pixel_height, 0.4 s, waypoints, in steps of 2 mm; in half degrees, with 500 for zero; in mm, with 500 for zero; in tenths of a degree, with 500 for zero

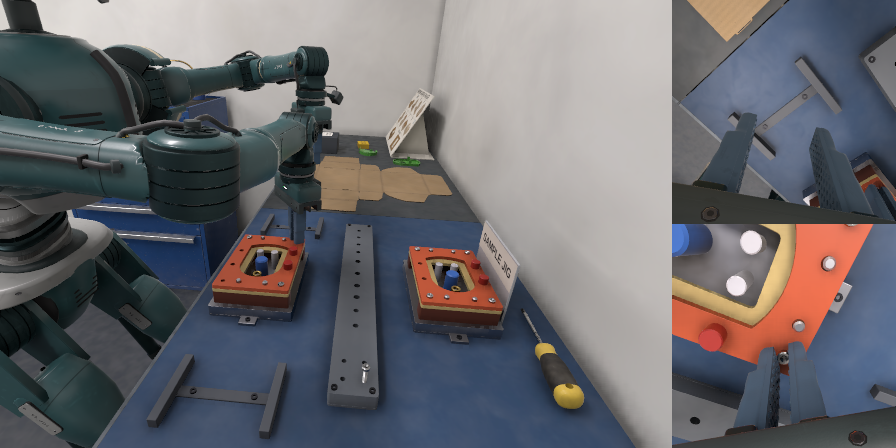R -65 332 630, -1 100 0, -53 0 85, 9. L -53 225 841, 0 100 0, 54 0 -84, 42. Base. Camera 1202, 2 43 90, 100 -4 0

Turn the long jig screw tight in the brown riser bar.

R296235435500603500491 L309156488 B500500500
